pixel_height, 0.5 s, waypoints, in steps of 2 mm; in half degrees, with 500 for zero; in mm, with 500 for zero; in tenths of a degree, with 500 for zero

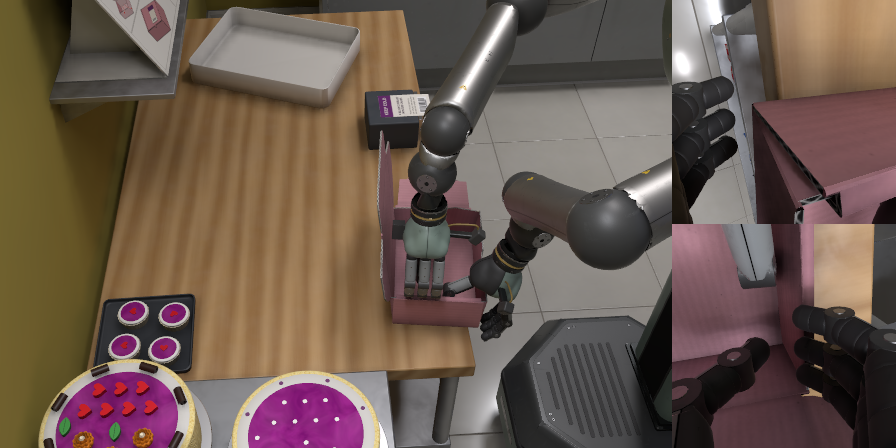R 134 1083 878, -2 98 -17, -7 -17 -98, 16, tips 0 -19 145, 23 15 145, 0 15 145, -23 15 145. L 220 1171 870, -39 91 -12, -92 -38 13, 67, tips 0 43 145, 23 -41 147, 0 -41 147, -23 -40 146. Base. Camera 1992, -1 73 69, 100 2 0

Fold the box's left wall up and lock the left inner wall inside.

R419285453500500500510t500500499i500512505m500510504r500506504 L463318409500500500495t500495499i500500500m500500500r500500500 B500500500
